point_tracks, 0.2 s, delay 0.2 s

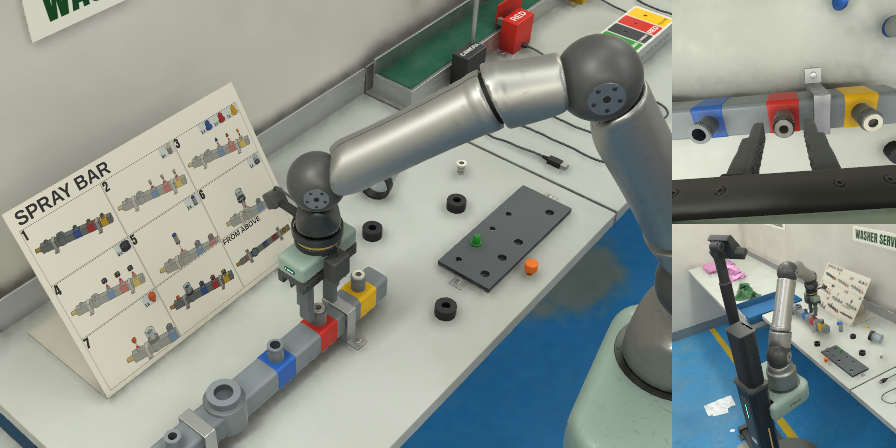R -25 113 1299, 0 75 66, 65 -50 57, 39. Base. Camera 1047, 0 -75 -67
0: (316.7, 240.1, 1.219)
1: (303.8, 313.1, 1.282)
2: (331.1, 290.5, 1.315)
base: (0.000, 0.000, 0.000)

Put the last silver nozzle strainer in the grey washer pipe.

0: (332.4, 209.9, 1.230)
1: (318.9, 283.9, 1.293)
2: (345.6, 262.1, 1.326)
